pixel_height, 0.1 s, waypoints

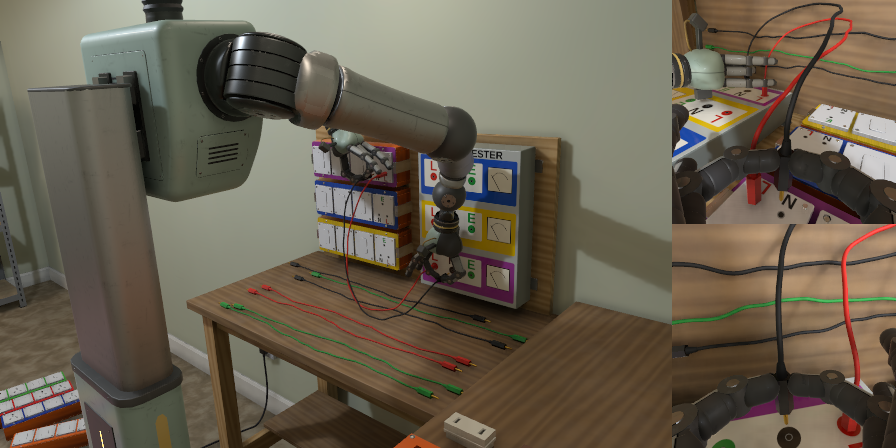R 227 544 1315, -7 98 19, -73 -17 66, 5, tips 0 -13 129, 23 79 144, 0 10 130, -23 79 144. L 57 310 1480, 41 87 -29, -60 49 63, 5, tips 0 12 129, 23 -78 144, 0 -10 131, -23 -77 145. Base. Camera 626, -2 28 96, 100 6 0

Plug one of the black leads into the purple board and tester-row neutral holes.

R440278083500501501495t500521484i500500500m500468470r500500500 L365177318500501500495t500478483i500501500m500532470r500500500 B500500500
